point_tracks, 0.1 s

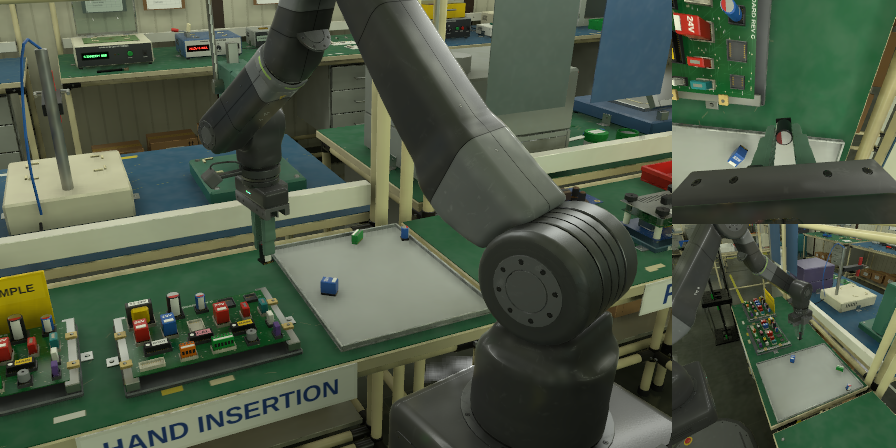R -127 37 1134, 1 91 42, -57 -34 75, 20. Camera 588, -1 -91 -42
0: (259.7, 180.9, 1.084)
1: (269.1, 248.1, 1.119)
2: (258.2, 239.8, 1.150)

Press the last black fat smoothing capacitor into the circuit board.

0: (243.4, 188.9, 1.044)
1: (250.4, 256.4, 1.086)
2: (245.9, 251.8, 1.102)
